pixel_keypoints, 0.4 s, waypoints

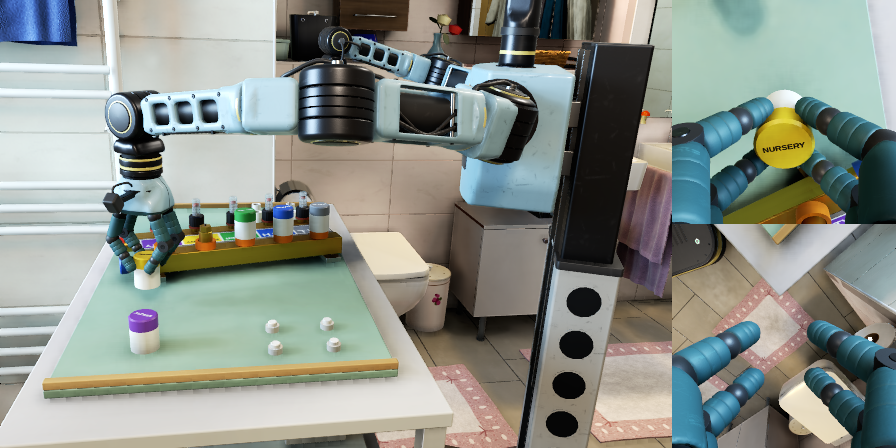R -10 -232 1498, -3 95 31, -85 -19 49, 29, tips 19 -23 131, 19 23 131, -19 22 131, -19 -22 131. L -289 56 904, -5 95 31, -98 -10 18, 13, tips 19 14 130, 19 -15 130, -19 -15 130, -19 15 130. Base. Camera 432, 4 -95 -31

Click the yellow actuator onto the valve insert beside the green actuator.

R497289500t500500500i500500500m500500500r500500500 L344372578341480571354480580t500483492i500528486m500528485r500472486 B500500500
